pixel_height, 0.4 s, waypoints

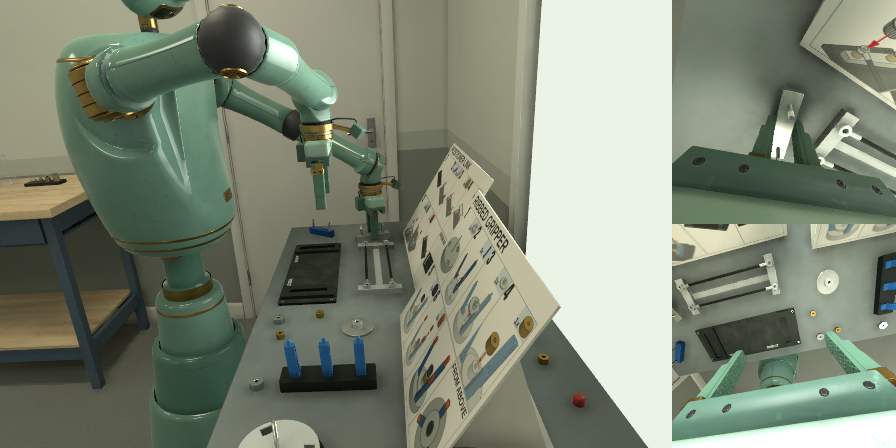R -48 267 950, 0 100 0, -4 0 -100, 110. L 72 486 1282, 0 100 0, 23 0 -97, 23. Base. Camera 508, -3 33 94, 100 8 0

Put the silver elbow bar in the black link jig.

R322194240 L372231024500500500477 B500500500
